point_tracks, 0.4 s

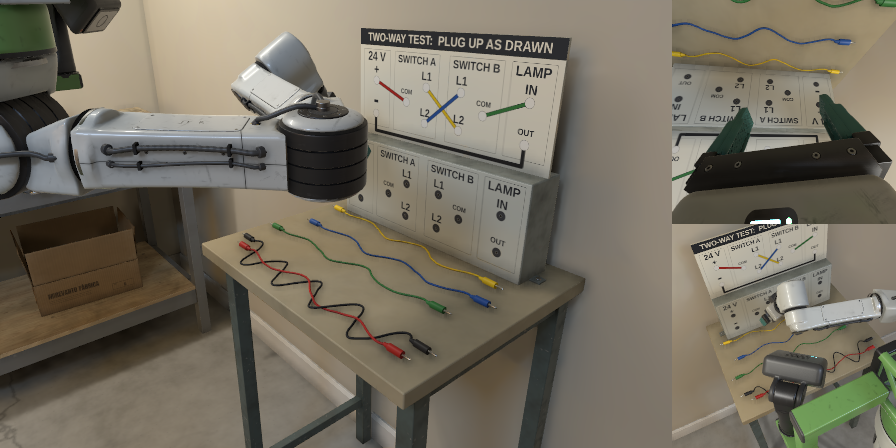R 12 -143 1020, 43 57 70, -80 -13 59, 94. Base. Camera 499, -2 -92 -40
0: (313.2, 105.8, 0.936)
1: (365.3, 151.7, 0.987)
2: (318.6, 148.8, 1.054)
base: (0.000, 0.000, 0.000)

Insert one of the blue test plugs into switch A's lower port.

0: (309.3, 117.0, 0.948)
1: (354.8, 171.4, 0.985)
2: (315.3, 160.8, 1.063)
